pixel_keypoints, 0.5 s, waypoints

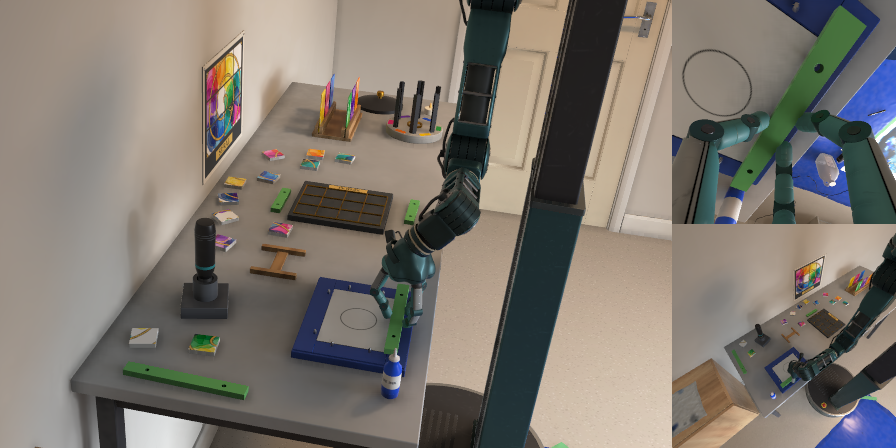R 126 172 1524, -8 87 48, 98 15 -12, 30, tips 0 -25 152, 19 11 151, -19 11 152. Base. Camera 916, 8 -88 -48

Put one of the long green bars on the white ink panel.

R571558503554634502572638503t500508498i494497498m505497498 B500500500
